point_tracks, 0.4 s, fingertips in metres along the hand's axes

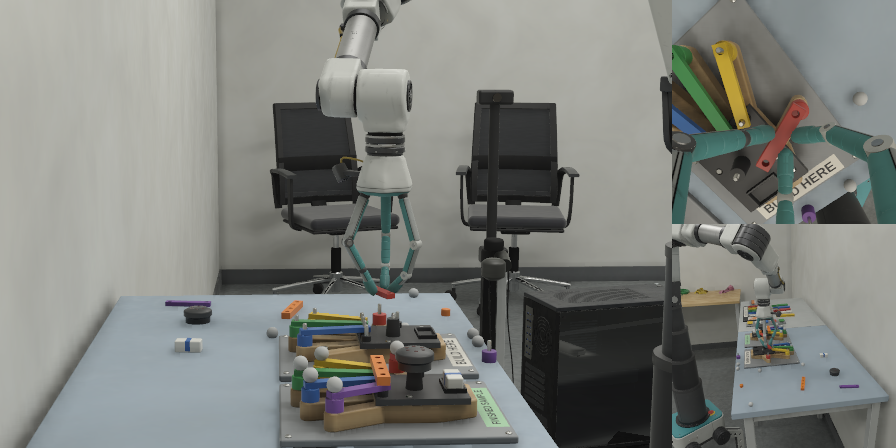R 72 96 1649, -1 99 16, 91 -6 41, 16, tips 0 -16 199, 11 8 199, -10 8 199. Base. Camera 458, 0 -99 -16
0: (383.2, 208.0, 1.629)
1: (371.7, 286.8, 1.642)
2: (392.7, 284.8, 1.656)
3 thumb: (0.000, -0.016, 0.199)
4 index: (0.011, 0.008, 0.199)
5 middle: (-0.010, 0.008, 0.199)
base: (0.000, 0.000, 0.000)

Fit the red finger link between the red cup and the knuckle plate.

0: (390.6, 210.6, 1.632)
1: (384.4, 288.9, 1.647)
2: (396.0, 287.5, 1.655)
3 thumb: (0.000, -0.013, 0.198)
4 index: (0.009, 0.005, 0.199)
5 middle: (-0.010, 0.006, 0.198)
